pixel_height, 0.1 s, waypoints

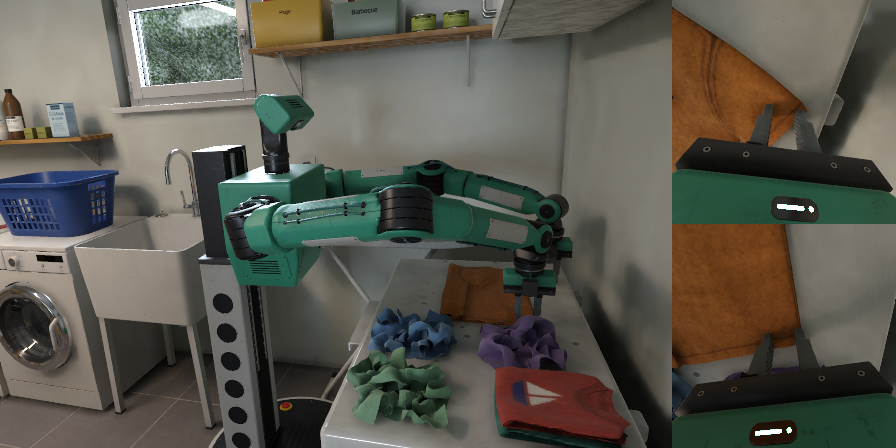R 426 537 1005, 1 100 0, 96 -1 -29, 28. L 578 537 1239, 0 100 0, 96 0 -29, 28. Base. Camera 551, -2 26 97, 100 6 0

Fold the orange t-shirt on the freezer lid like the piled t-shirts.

R526319011500500500501 L546279011500500500500 B500500500
